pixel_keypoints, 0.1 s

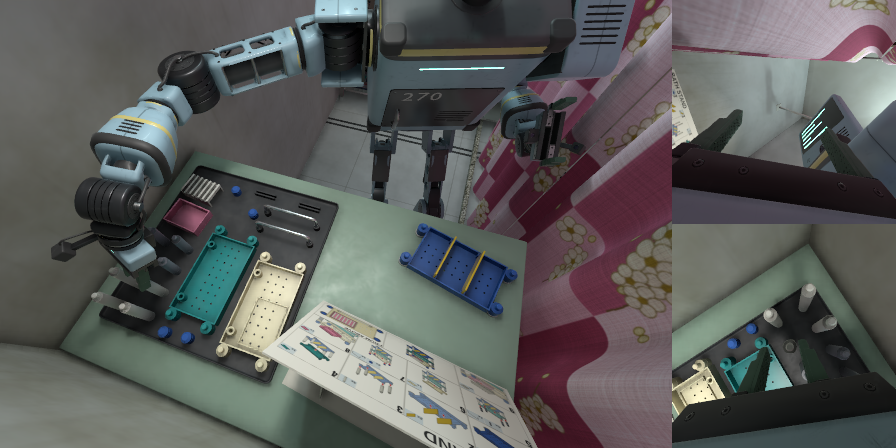R -409 109 647, -23 70 68, -78 -55 30, 40. L 480 -197 665, -28 12 -95, 8 -99 -15, 110. Base. Camera 741, -3 -46 -89

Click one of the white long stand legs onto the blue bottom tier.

R283524510304594508288568508 L705371500
